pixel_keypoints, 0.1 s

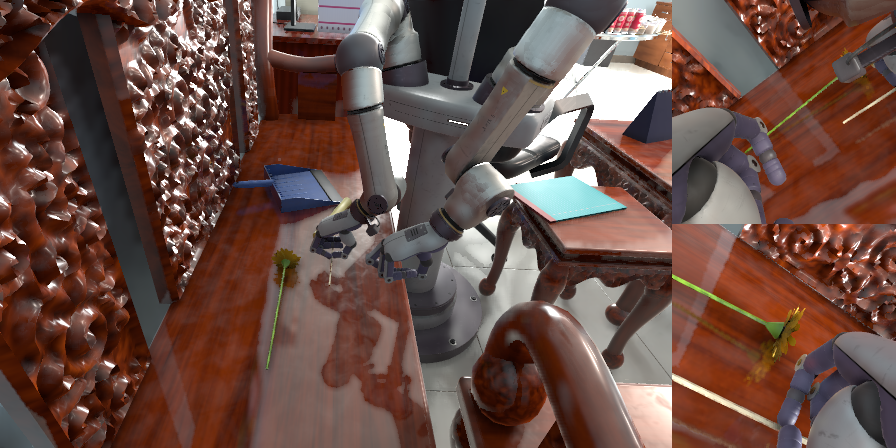R -12 92 1023, -6 83 56, -98 -15 13, 0, tips 17 42 112, 24 56 115, 6 33 88, -11 29 79. L 124 114 801, -5 82 57, 100 2 5, 9, tips 17 -29 113, 25 -73 114, 5 -36 98, -11 -31 88. Camera 679, 5 -82 -57

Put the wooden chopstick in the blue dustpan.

R497492498498550498491548498t500500499i500498498m500500500r500500500 L568510500569582500552582500t500501500i500500500m500500500r500500500
